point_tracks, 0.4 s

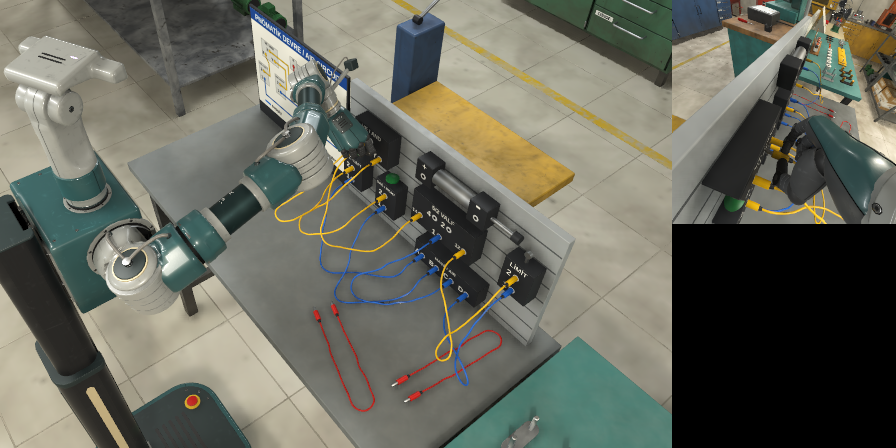R 61 -177 1513, 25 41 88, 60 65 -47, 0, tips 19 35 106, 20 56 108, 7 45 63, -10 44 56, -22 42 51. Base. Camera 1277, 0 -67 -74
0: (349.4, 121.5, 1.408)
1: (358.1, 146.7, 1.518)
2: (363.3, 151.8, 1.508)
3: (0.019, 0.035, 0.106)
4: (0.020, 0.056, 0.108)
5: (0.007, 0.045, 0.063)
6: (-0.010, 0.044, 0.056)
7: (-0.022, 0.042, 0.051)
base: (0.000, 0.000, 0.000)

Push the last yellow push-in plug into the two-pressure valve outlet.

0: (350.6, 119.9, 1.408)
1: (359.2, 145.4, 1.518)
2: (364.3, 150.4, 1.508)
3: (0.021, 0.050, 0.098)
4: (0.022, 0.042, 0.098)
5: (0.007, 0.045, 0.062)
6: (-0.010, 0.044, 0.055)
7: (-0.021, 0.042, 0.051)
